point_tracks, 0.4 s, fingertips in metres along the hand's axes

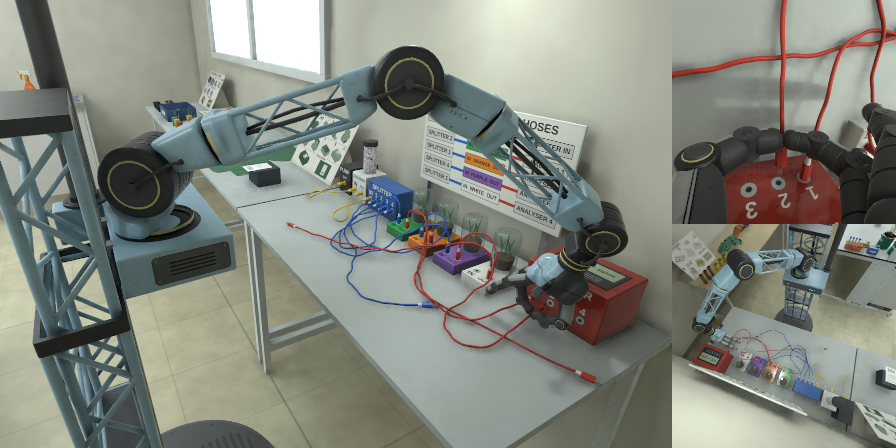R 456 208 991, -16 72 68, -53 -64 55, 0, tips 0 -13 158, 30 95 176, 0 8 161, -30 95 176. Base. Camera 659, 0 -90 -43
0: (556.3, 280.0, 0.909)
1: (533.5, 315.4, 0.985)
2: (526.7, 308.9, 0.996)
3 thumb: (0.000, -0.013, 0.158)
4 index: (0.030, 0.095, 0.176)
5 middle: (0.000, 0.008, 0.161)
6 ring: (-0.030, 0.095, 0.176)
base: (0.000, 0.000, 0.000)

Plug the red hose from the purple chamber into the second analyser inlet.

0: (559.8, 278.5, 0.912)
1: (536.9, 313.9, 0.988)
2: (530.1, 307.4, 0.999)
3 thumb: (0.000, -0.002, 0.151)
5 middle: (0.000, -0.011, 0.148)
